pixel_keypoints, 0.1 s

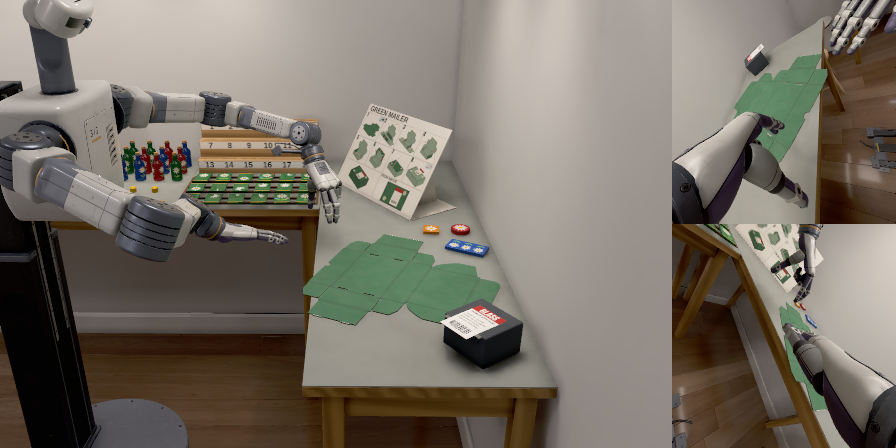R -211 98 1572, 26 88 40, 75 -44 49, 28, tips 55 104 75, 26 141 100, 4 153 102, -18 145 97, -40 123 85. L -41 -34 1789, 0 91 40, -53 -34 78, 96, tips 15 12 123, 23 -106 124, 6 -106 125, -10 -40 66, -21 -39 59. Base. Camera 1594, 0 -91 -40

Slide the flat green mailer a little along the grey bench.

R398494500404566499423551501t500500500i500502497m500500500r501500500l500500500 L484419500474471500495491500t500500500i500500500m500500500r500500500l500500500 B558502491
